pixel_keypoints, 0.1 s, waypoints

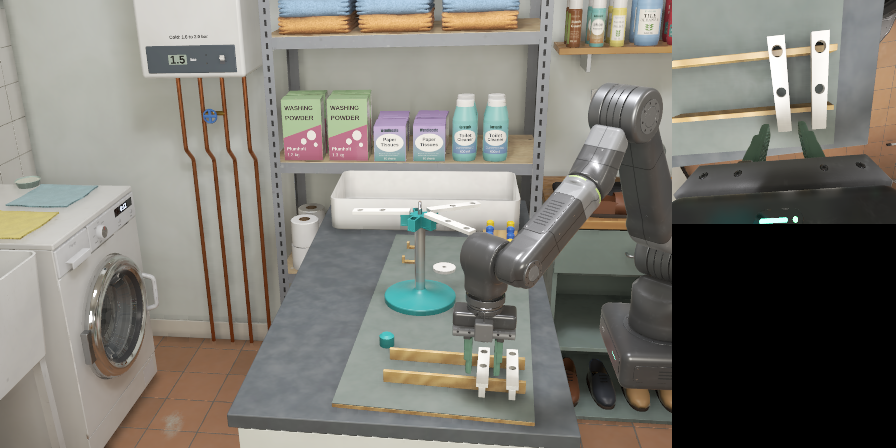R 272 265 1375, 4 93 36, 98 5 -22, 40. Base. Camera 819, -4 -93 -36

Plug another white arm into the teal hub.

R646640507628723507660727507 B500500500
